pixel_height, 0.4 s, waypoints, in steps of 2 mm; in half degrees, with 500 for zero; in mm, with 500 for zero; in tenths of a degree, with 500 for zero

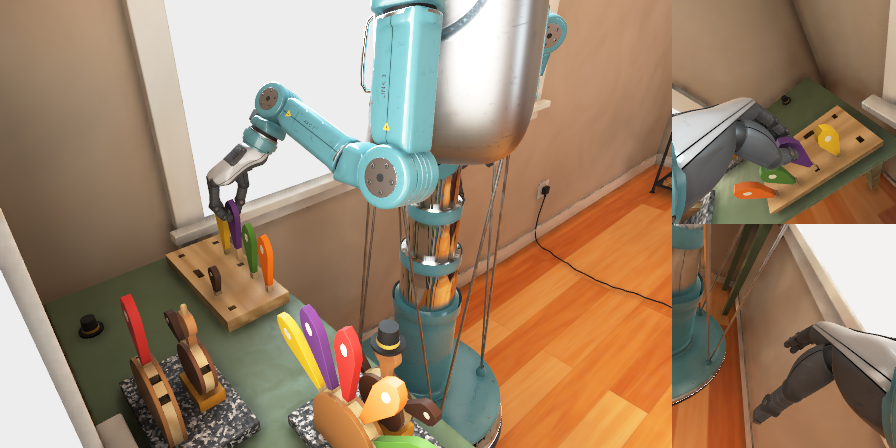R 296 644 1246, 0 100 0, -100 0 5, 96, tips 15 -12 123, 21 106 124, 4 106 125. L -213 432 805, -8 99 10, 78 0 63, 7, tips 16 -35 125, 21 -57 126, 4 -56 126. Base. Camera 1336, -1 50 86, 100 2 0

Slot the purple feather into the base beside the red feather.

R441197346 L197192482488501491493t501487496i499509497m500505498
